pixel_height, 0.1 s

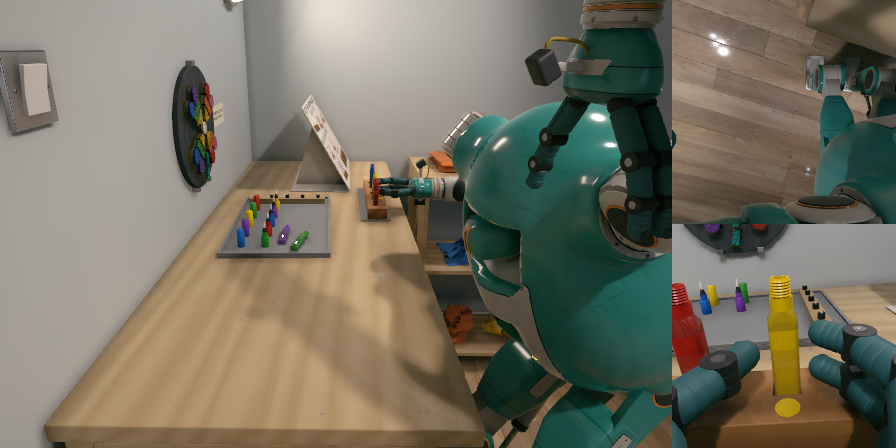R 120 375 1284, -100 0 2, 2 2 100, 29, tips 0 -23 145, 12 22 147, -12 22 146. L 238 132 433, 0 100 0, -25 0 97, 126, tips 0 75 145, 12 -74 147, -12 -74 147. Base. Camera 441, 0 35 94, 100 0 0

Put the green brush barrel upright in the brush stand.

R380186071500500500501t500499500i500500500m500500500 L585194309 B500500500
